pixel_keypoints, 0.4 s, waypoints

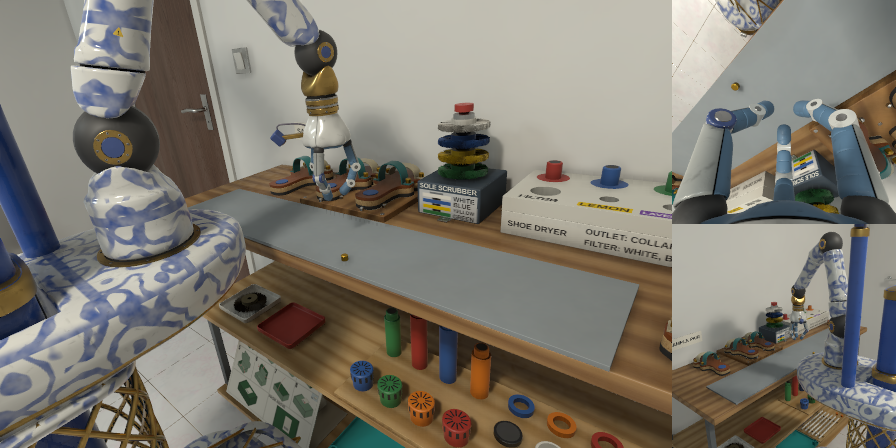R -7 -70 792, 11 91 41, 38 -42 83, 27, tips 0 -22 147, 18 11 147, -19 11 147. Base. Camera 370, -10 -91 -40

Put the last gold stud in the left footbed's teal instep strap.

R493396422494499421507483430t500500500i500500500m500500500 B500500500
